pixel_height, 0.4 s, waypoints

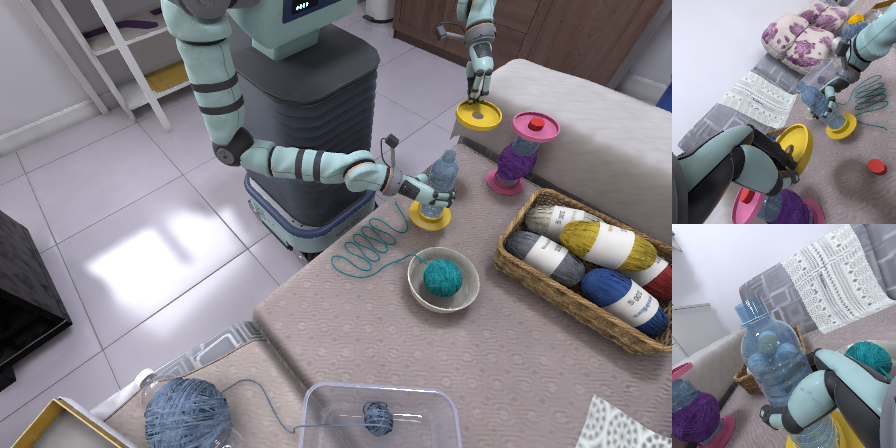R 225 549 495, 82 34 45, 47 3 -88, 28, tips 16 18 103, 18 58 104, 4 59 105. L 304 454 683, 3 98 -21, -11 22 97, 0, tips 13 -33 104, 19 -42 105, 4 -43 105. Camera 677, -3 81 59, 100 4 0

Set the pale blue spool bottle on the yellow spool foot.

R462186103500490500485t501517497i499489497m500495498 L470107231500500500501t502481491i497512494m500506496
